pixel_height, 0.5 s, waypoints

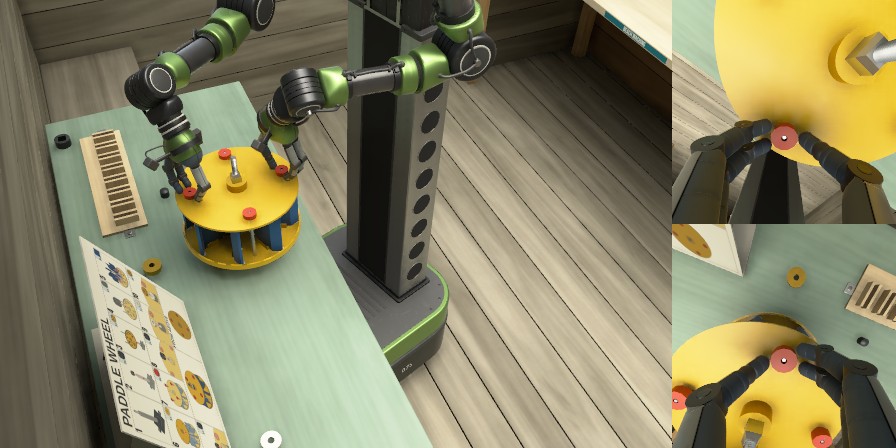R -309 1039 1125, -1 100 0, -74 -1 67, 30, tips 0 -25 145, 12 22 146, -12 23 146. L -122 1040 1194, 1 100 1, -82 1 57, 28, tips 0 24 145, 12 -22 146, -12 -20 146. Base. Camera 1230, 0 71 70, 100 1 0

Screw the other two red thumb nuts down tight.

R189190190500438499488t500507500i500494501m500494500 L281168188500441501490t500495501i500505501m500505501 B500500500
